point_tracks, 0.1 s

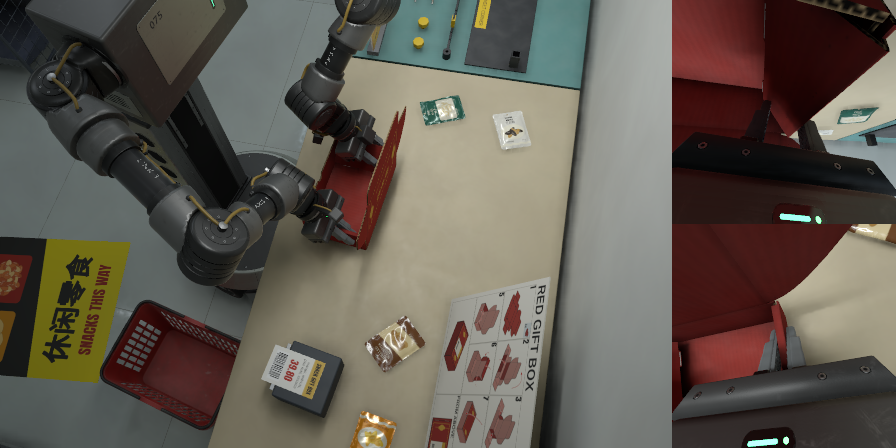R 31 29 1338, 62 48 62, -33 88 -34, 9. L 106 -163 1402, 65 40 65, 32 -92 25, 36. Base. Camera 1288, -9 -39 -91
0: (314.9, 209.8, 1.263)
1: (350.7, 230.0, 1.343)
2: (346.5, 241.3, 1.333)
10: (347.6, 129.4, 1.324)
11: (382.8, 144.3, 1.409)
12: (375.7, 165.2, 1.395)
base: (0.000, 0.000, 0.000)

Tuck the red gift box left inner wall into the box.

0: (315.1, 210.3, 1.265)
1: (350.4, 231.4, 1.344)
2: (346.9, 240.8, 1.336)
10: (349.0, 130.9, 1.334)
11: (384.2, 143.8, 1.420)
12: (377.3, 164.9, 1.408)
